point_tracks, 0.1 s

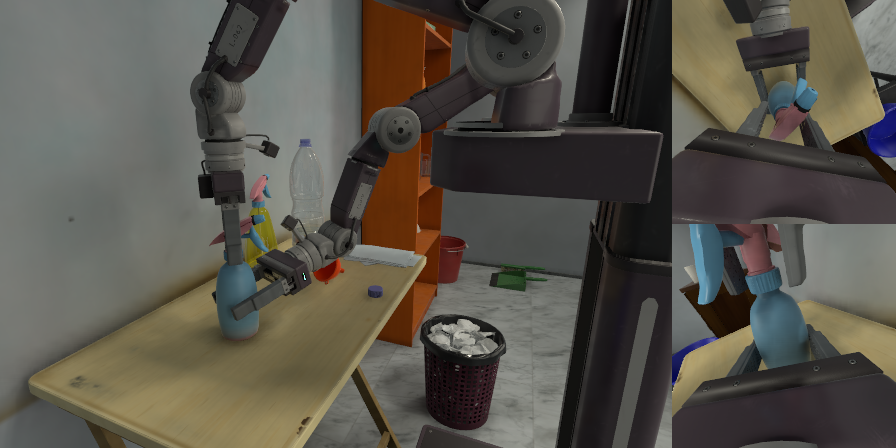R -190 142 706, -74 43 -53, -64 -19 74, 69. L -179 48 691, 2 96 27, 31 25 -92, 54. Camera 388, -1 -96 -27
0: (282.6, 269.6, 0.769)
1: (239.9, 311.3, 0.674)
2: (217.9, 294.2, 0.739)
10: (226.2, 182.5, 0.658)
11: (234.1, 257.6, 0.657)
12: (231.0, 244.1, 0.725)

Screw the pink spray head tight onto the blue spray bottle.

0: (282.5, 269.7, 0.769)
1: (239.0, 310.8, 0.676)
2: (218.5, 294.8, 0.737)
10: (226.3, 182.5, 0.658)
11: (233.3, 253.7, 0.675)
12: (231.9, 247.5, 0.707)
